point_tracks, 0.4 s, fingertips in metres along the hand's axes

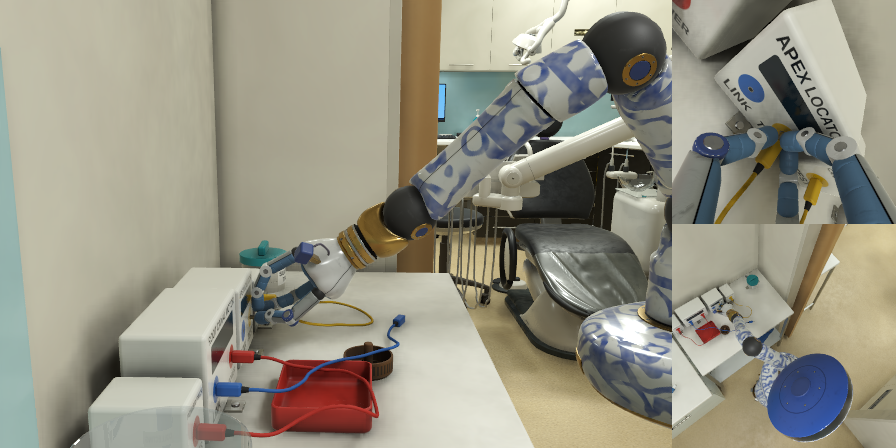R -106 120 950, -83 54 16, -23 -58 78, 6, tips 0 -15 145, 5 2 142, -8 10 144. Base. Camera 1269, 0 -98 -20
0: (330.0, 262.8, 0.931)
1: (261.7, 313.7, 0.940)
2: (259.2, 301.3, 0.960)
3 thumb: (0.000, -0.015, 0.145)
4 index: (0.005, 0.002, 0.142)
5 middle: (-0.008, 0.010, 0.144)
base: (0.000, 0.000, 0.000)

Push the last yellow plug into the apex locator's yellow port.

0: (341.1, 264.4, 0.932)
1: (273.9, 320.1, 0.933)
2: (269.1, 298.1, 0.969)
3 thumb: (0.000, -0.021, 0.147)
4 index: (0.018, 0.010, 0.147)
5 middle: (-0.018, 0.011, 0.146)
